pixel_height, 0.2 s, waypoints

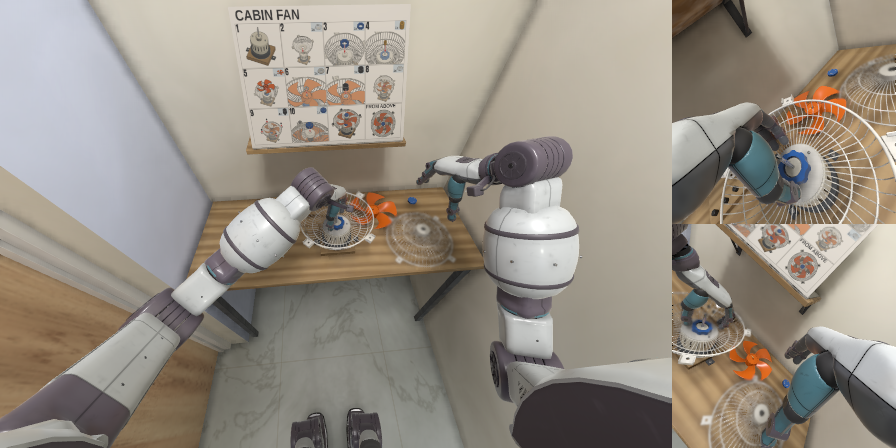R 290 453 465, 1 99 12, -37 -11 92, 119, tips 21 -14 152, 30 130 154, 6 130 155. L -3 603 520, 0 100 0, -31 0 -95, 69, tips 22 -11 153, 34 -100 155, 9 -100 155. Base. Head -5 51. Camera 731, 0 78 63, 100 0 0

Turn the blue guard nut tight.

R436196277500500500500t500500500i500500500m500500500 L331212128500498500492t497492500i500501500m500500500 B500500500 E500500
